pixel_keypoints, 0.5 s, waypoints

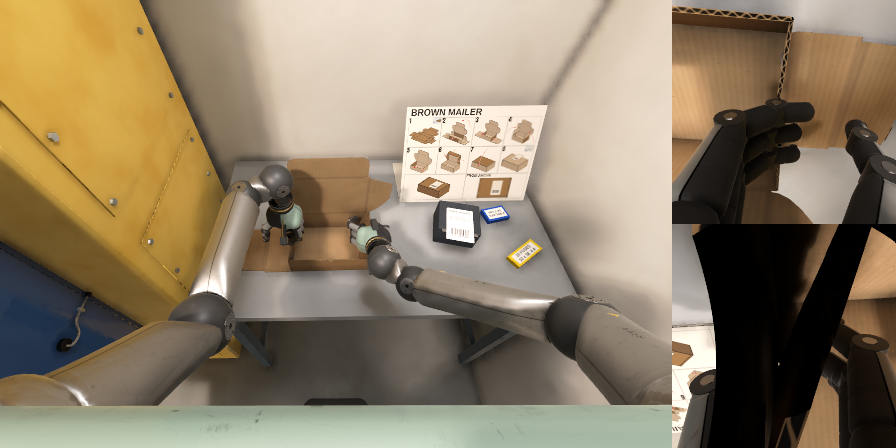R 92 6 897, -7 -34 94, -100 7 -5, 11, tips 0 -17 144, 23 25 148, 0 11 141, -23 33 147. L -133 38 870, 1 57 82, -100 2 -1, 43, tips 0 69 145, 23 14 130, 0 8 133, -23 9 131. Base. Head 0 54. Camera 1644, 0 -58 -81

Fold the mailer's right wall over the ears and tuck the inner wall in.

R536529514533505513527506513t500503501i500495499m500490497r500500500 L447485510443523508462522508t500500500i500497503m500500500r500493506 B500500500 E499500
